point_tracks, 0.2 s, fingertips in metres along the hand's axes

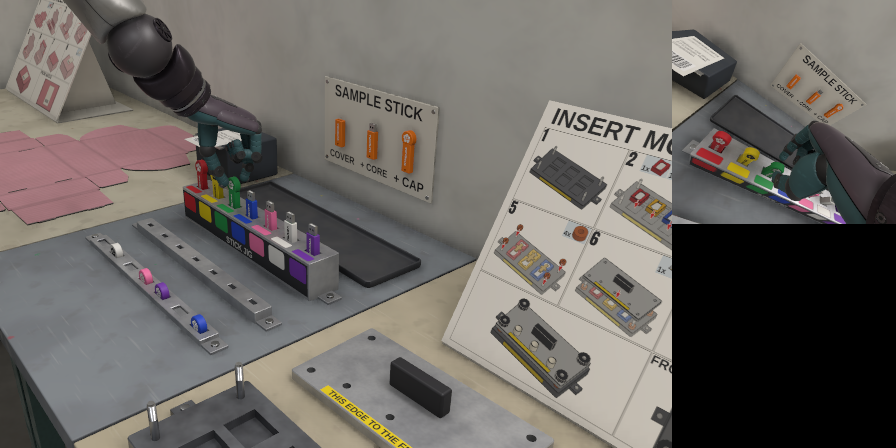R -151 -71 967, 3 90 44, 82 -28 51, 9, tips 15 30 124, 15 64 126, 7 44 72, -10 42 63, -22 40 57. Base. Camera 447, 1 -91 -42
0: (224.2, 94.7, 0.913)
1: (223.9, 177.0, 0.959)
2: (241.4, 172.3, 0.974)
3 thumb: (0.015, 0.030, 0.124)
4 index: (0.015, 0.064, 0.126)
5 middle: (0.007, 0.044, 0.072)
6 ring: (-0.010, 0.042, 0.063)
7 little: (-0.022, 0.040, 0.057)
base: (0.000, 0.000, 0.000)

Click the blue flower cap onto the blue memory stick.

0: (219.0, 75.2, 0.879)
1: (219.1, 161.5, 0.925)
2: (237.0, 156.9, 0.939)
5 middle: (0.006, 0.043, 0.073)
6 ring: (-0.010, 0.042, 0.065)
7 little: (-0.022, 0.040, 0.058)
